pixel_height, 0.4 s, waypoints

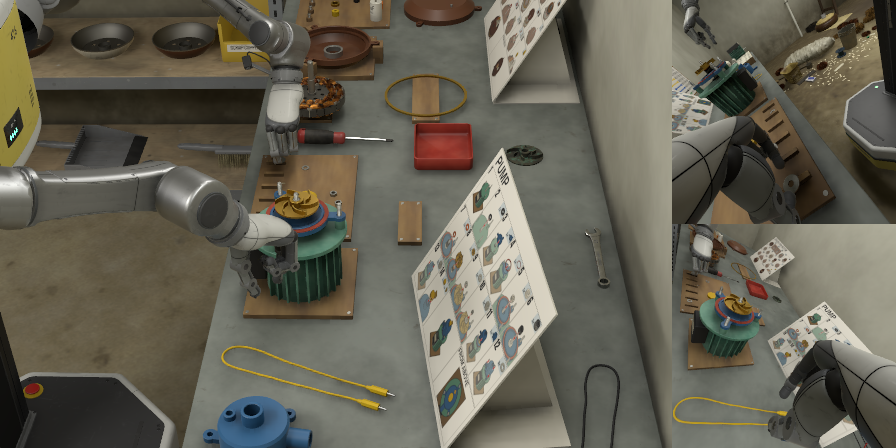R -145 1020 1255, 0 100 0, 76 0 65, 13, tips 15 30 134, 16 71 135, 7 47 81, -11 43 72. L -165 1225 1914, 0 100 -1, 7 1 100, 17, tips 16 -27 122, 18 -74 123, 7 -47 80, -11 -43 72. Base. Camera 1246, -2 59 81, 100 4 0

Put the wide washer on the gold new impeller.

R265280226500500500499t500500500i500500500m500500499r500500500 L280160007500499500499t500500500i500499500m500500500r500500500 B500499500
